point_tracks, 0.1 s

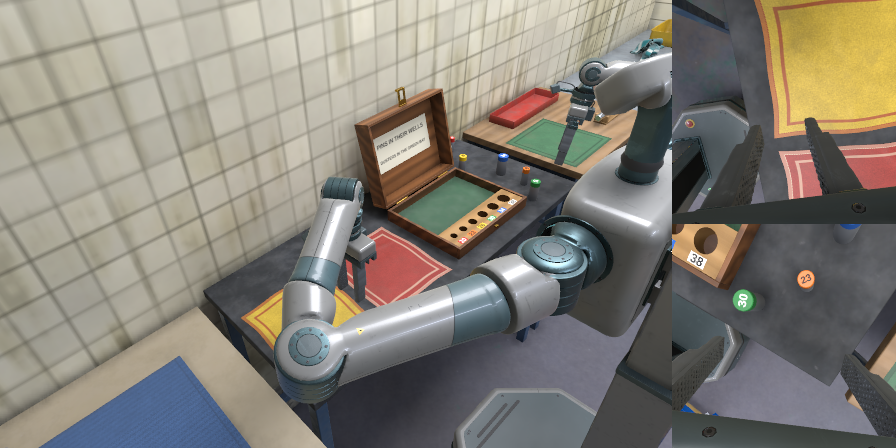R 719 -225 1500, -10 84 53, 45 -44 78, 128. L 35 149 1069, 9 79 61, -67 -41 62, 46. Base. Camera 933, -8 -79 -61
0: (574.1, 116.5, 1.436)
1: (558.3, 160.4, 1.442)
2: (561.9, 145.4, 1.557)
10: (346.6, 248.6, 0.996)
11: (340.6, 281.3, 1.089)
12: (360.5, 295.7, 1.048)
base: (0.000, 0.000, 0.000)

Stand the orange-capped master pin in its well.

0: (566.3, 120.3, 1.451)
1: (554.4, 164.5, 1.453)
2: (552.3, 148.3, 1.574)
10: (346.6, 248.7, 0.996)
11: (340.6, 281.5, 1.089)
12: (360.4, 295.8, 1.048)
